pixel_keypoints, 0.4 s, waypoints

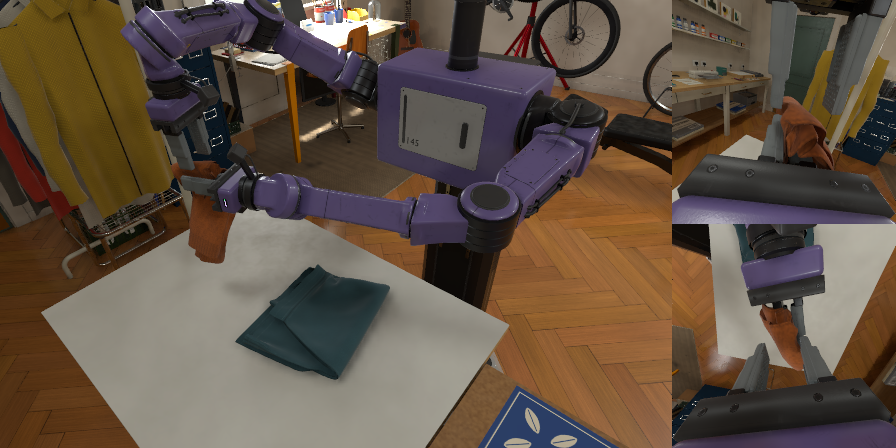R -266 -129 786, 8 76 65, -34 63 -69, 45. L -280 -84 811, -94 -17 31, 35 -58 74, 9. Base. Camera 1567, -5 -80 -60

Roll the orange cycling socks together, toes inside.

R321262467357345482325380450 L409448500359431496353438504 B500500500
